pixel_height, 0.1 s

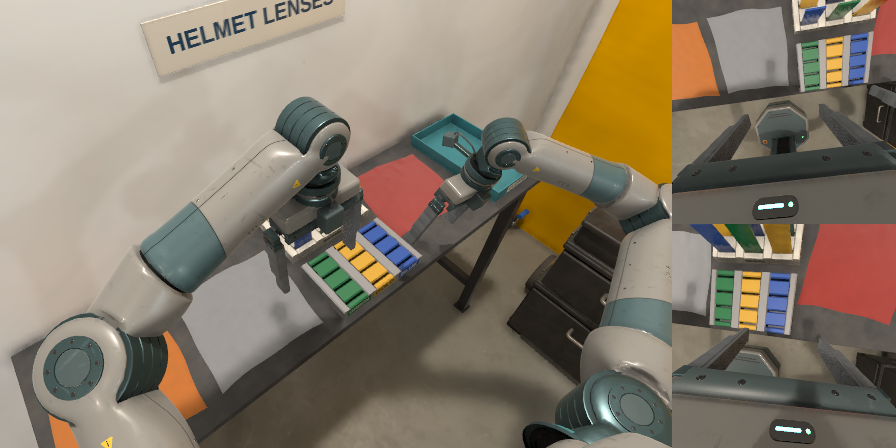R 223 687 584, -29 95 8, 78 19 60, 128. L -25 555 393, 0 100 0, 77 0 64, 128. Base. Camera 829, 1 76 65, 100 -1 0

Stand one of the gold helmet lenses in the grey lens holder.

R420220156506498499500 L316260274500500500500 B500500500
